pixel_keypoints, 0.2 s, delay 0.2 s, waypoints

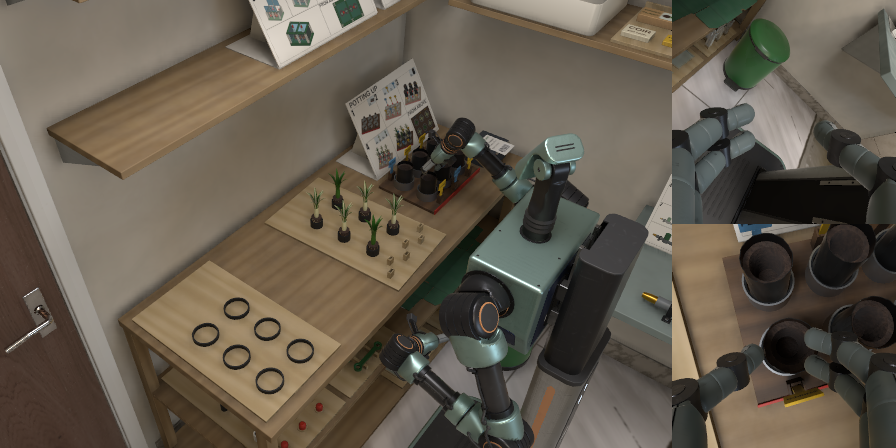R 314 -186 2104, -25 37 90, 77 -48 41, 30, tips 0 -24 145, 12 23 146, -12 23 147. L 287 312 1741, 58 -1 81, 77 -31 -56, 44, tips 0 31 145, 12 -30 147, -12 -30 147. Base. Camera 1409, 0 -74 -67

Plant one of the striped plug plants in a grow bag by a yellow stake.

R606400493589428496595416494t500502500i500499500m500499500 L582678500614663499592671502t500500499i500499500m500499500 B500500500
